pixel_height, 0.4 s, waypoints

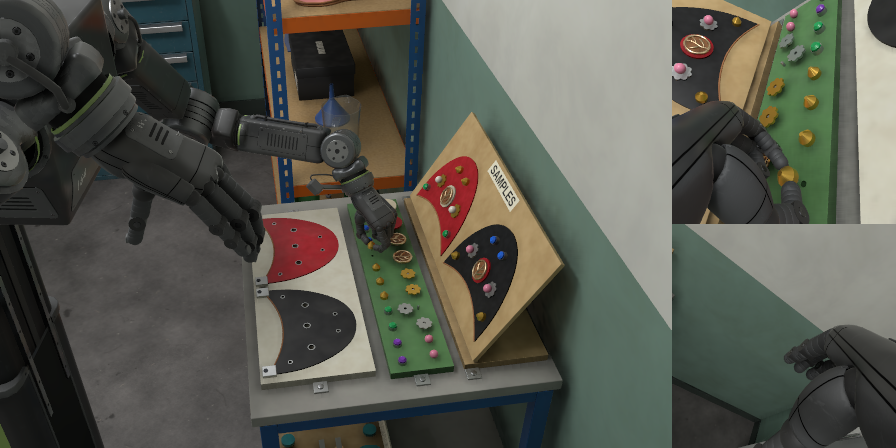R -127 377 490, 0 100 0, 100 0 -5, 81, tips 13 -10 103, 18 89 104, 3 90 105, -11 90 102, -24 88 86. L 50 903 1121, 0 100 0, -69 0 72, 5, tips 14 -25 91, 15 -50 92, 5 -36 59, -8 -34 53, -18 -33 48. Base. Camera 923, -1 60 80, 100 2 0

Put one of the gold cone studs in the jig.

R192234546 L342227041500487500498t500499500i500501500m500500500r500500500l500500501 B500500500
